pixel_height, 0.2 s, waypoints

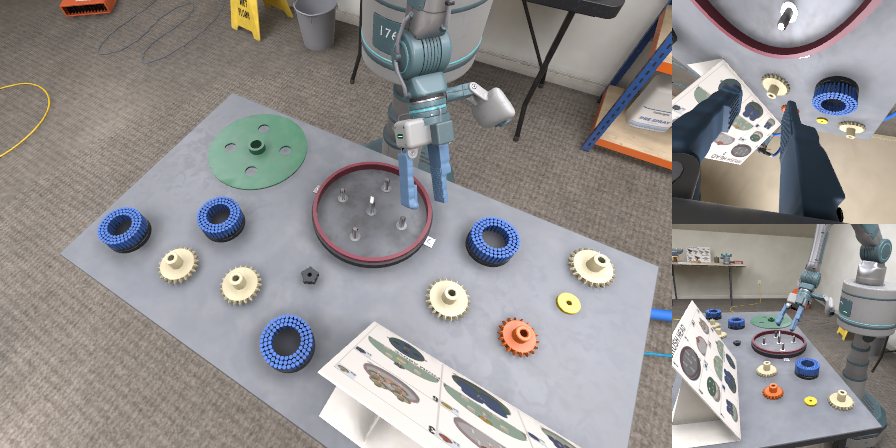R 165 549 382, 17 75 -64, 91 12 39, 51. Base. Camera 694, -4 86 51, 100 5 0

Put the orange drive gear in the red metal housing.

R481237125500498499500
